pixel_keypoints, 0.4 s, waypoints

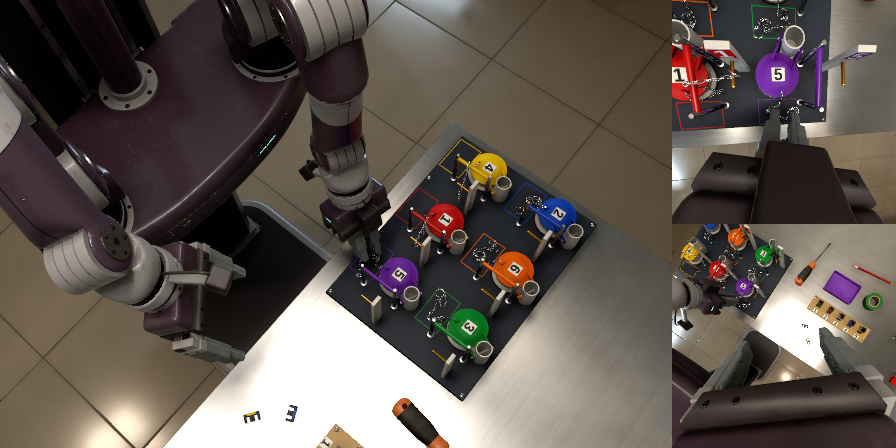R -127 108 857, 49 35 80, 4 90 -43, 94. L 49 38 1147, 21 66 72, -79 55 -27, 14. Base. Camera 1121, -6 -40 -92

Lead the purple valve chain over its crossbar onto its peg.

L508457516514544511530535505 B500500500
